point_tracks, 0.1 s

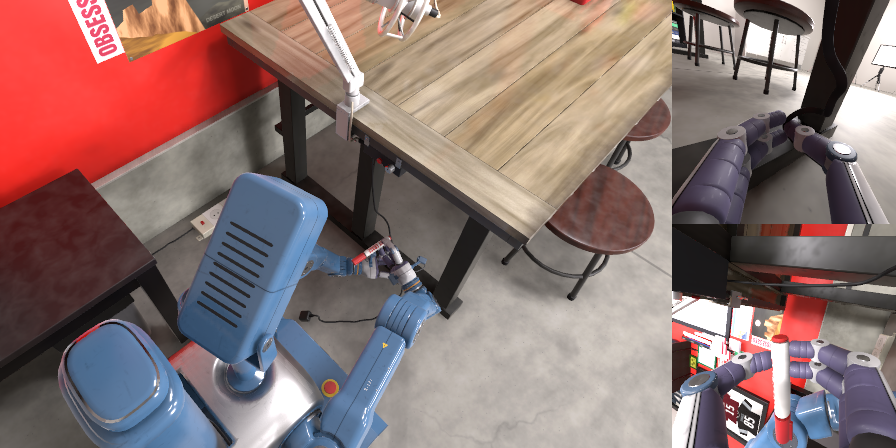R 138 47 1322, -53 -84 12, -8 19 98, 11, tips 0 -17 131, 12 11 130, -12 10 130. L 236 160 1607, 100 3 9, 5 71 -71, 0, tips 0 9 146, 12 -6 147, -12 -3 147. Camera 1491, 3 -58 -81
0: (402.8, 272.7, 1.307)
1: (381.7, 238.0, 1.307)
2: (379.9, 239.6, 1.337)
3: (0.000, -0.017, 0.131)
4: (0.012, 0.011, 0.130)
5: (-0.012, 0.010, 0.130)
10: (367.2, 266.0, 1.595)
11: (400.1, 268.8, 1.600)
12: (399.2, 264.6, 1.614)
13: (0.000, 0.009, 0.146)
14: (0.012, -0.006, 0.147)
15: (-0.012, -0.003, 0.147)

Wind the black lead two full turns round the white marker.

0: (402.1, 277.4, 1.316)
1: (380.7, 243.2, 1.321)
2: (379.5, 244.2, 1.340)
3: (0.000, 0.007, 0.113)
4: (0.012, -0.007, 0.119)
5: (-0.012, -0.007, 0.120)
10: (362.3, 269.5, 1.570)
11: (395.6, 274.3, 1.572)
12: (394.9, 270.2, 1.588)
13: (0.000, -0.031, 0.116)
14: (0.012, 0.027, 0.126)
15: (-0.012, 0.028, 0.125)
